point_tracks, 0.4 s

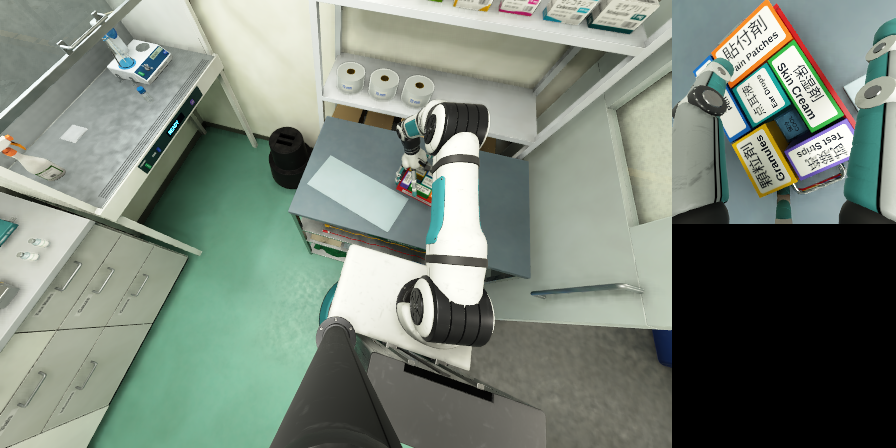R 369 -217 1018, 40 54 74, -76 -26 60, 158, tips 0 -90 147, 113 -37 129, 53 73 146, -53 72 147, -113 -37 129. Base. Camera 931, 0 -36 -93
0: (412.5, 155.0, 0.929)
1: (436.4, 177.9, 0.965)
2: (398.1, 172.8, 1.071)
3: (0.000, -0.090, 0.147)
4: (0.113, -0.037, 0.129)
5: (0.053, 0.073, 0.146)
6: (-0.053, 0.072, 0.147)
7: (-0.113, -0.037, 0.129)
base: (0.000, 0.000, 0.000)

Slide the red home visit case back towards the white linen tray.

0: (425.7, 162.4, 0.916)
1: (451.2, 181.9, 0.950)
2: (412.0, 180.7, 1.054)
5: (0.052, 0.068, 0.147)
6: (-0.052, 0.070, 0.148)
7: (-0.112, -0.037, 0.129)
